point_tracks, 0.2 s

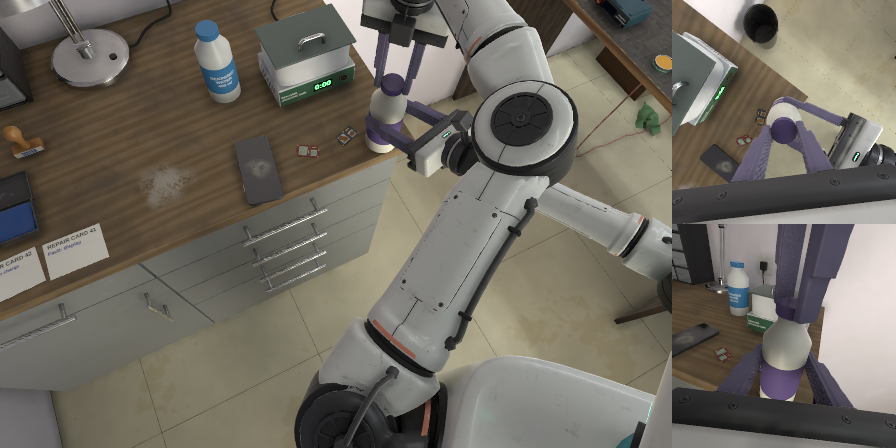R 97 -216 830, -63 -52 58, 75 -60 28, 65. L 100 -249 749, -3 39 92, 95 31 -10, 40. Camera 765, 3 -39 -92
0: (431.8, 137.0, 0.761)
1: (368.9, 123.4, 0.818)
2: (400.6, 100.4, 0.842)
10: (404.8, 24.7, 0.639)
11: (408.8, 85.5, 0.746)
12: (376.0, 76.1, 0.752)

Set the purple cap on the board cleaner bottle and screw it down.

0: (431.7, 137.1, 0.761)
1: (370.3, 122.3, 0.819)
2: (399.0, 101.5, 0.841)
10: (404.3, 26.8, 0.643)
11: (397.4, 83.9, 0.752)
12: (386.5, 80.7, 0.754)
